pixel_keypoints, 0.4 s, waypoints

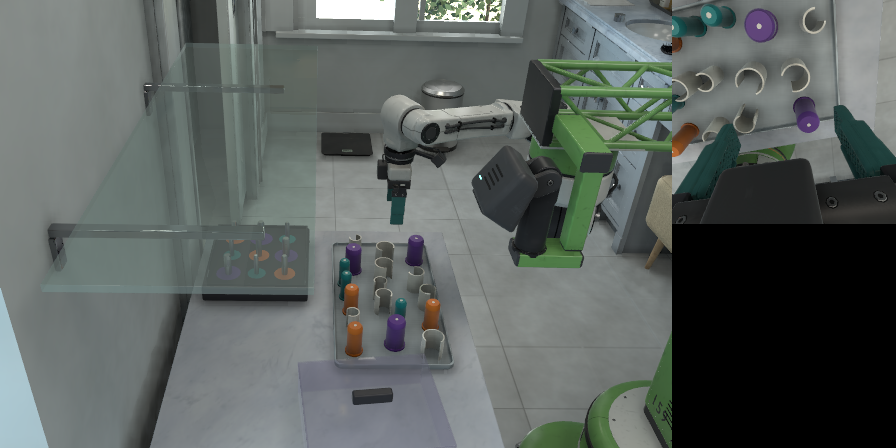R 135 -38 1503, -3 85 53, 0 -53 85, 94. Base. Camera 929, 3 -85 -53

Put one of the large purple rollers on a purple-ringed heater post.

R561403500559493500556456500 B517502508
